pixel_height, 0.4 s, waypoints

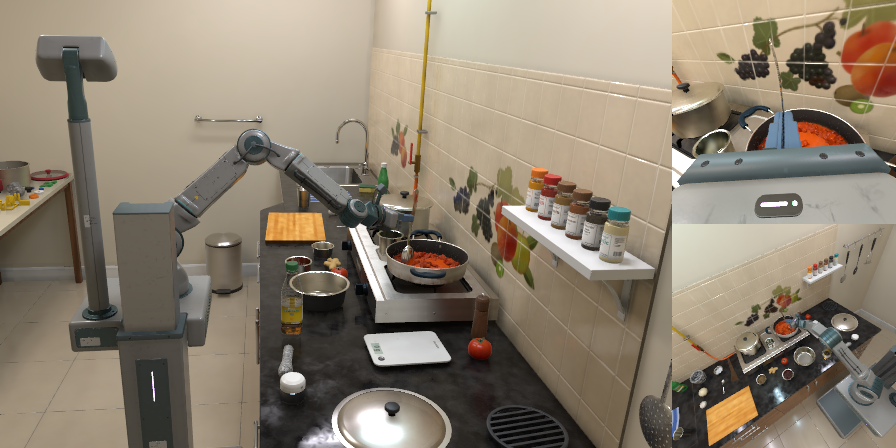R 251 556 1772, 83 21 52, 53 1 -85, 1. Base. Camera 861, 1 31 95, 100 -3 0

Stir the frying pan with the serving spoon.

R421211304500500500499 B500500500
